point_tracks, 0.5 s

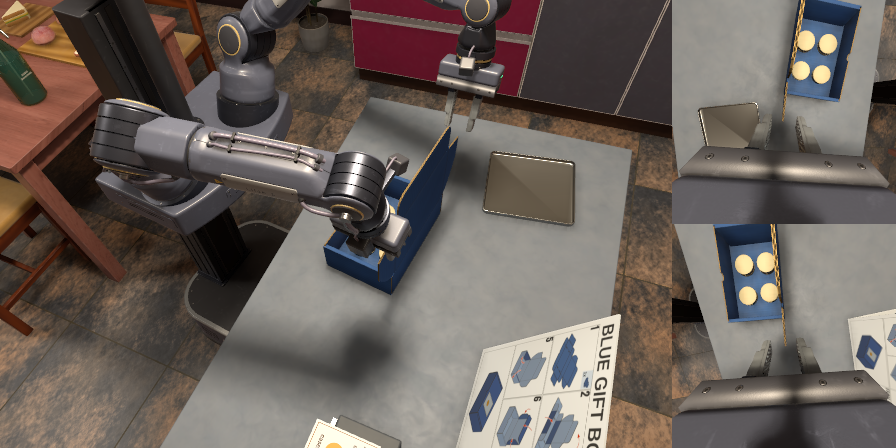R 72 39 800, 22 39 90, 85 38 -37, 35. L 247 -205 963, -4 77 64, -89 -32 33, 34. Base. Camera 1759, -10 -60 -79
0: (366.9, 217.8, 0.693)
1: (363.7, 239.9, 0.811)
2: (393.1, 253.0, 0.790)
10: (471.8, 61.9, 0.886)
11: (445.5, 117.4, 0.972)
12: (471.8, 124.2, 0.954)
base: (0.000, 0.000, 0.000)

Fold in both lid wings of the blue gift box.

0: (371.9, 230.1, 0.737)
1: (368.2, 249.4, 0.855)
2: (396.1, 262.0, 0.834)
10: (465.7, 87.8, 0.916)
11: (440.5, 139.1, 1.002)
12: (465.8, 146.4, 0.984)
